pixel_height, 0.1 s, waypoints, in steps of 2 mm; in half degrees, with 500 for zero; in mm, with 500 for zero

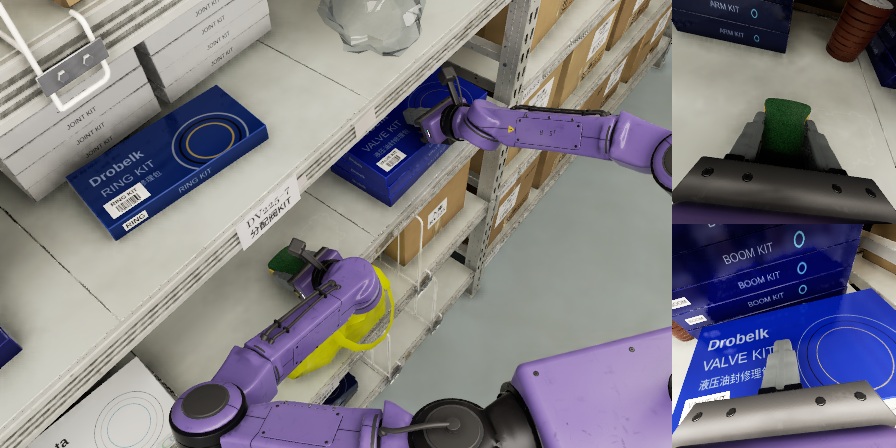R 81 891 899, -57 50 66, 76 0 65, 0. L -164 981 607, -60 58 55, 67 -1 74, 49. Camera 1900, -7 81 58, 100 8 0

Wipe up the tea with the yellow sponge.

R410117502499499499500 L284265467499499500498
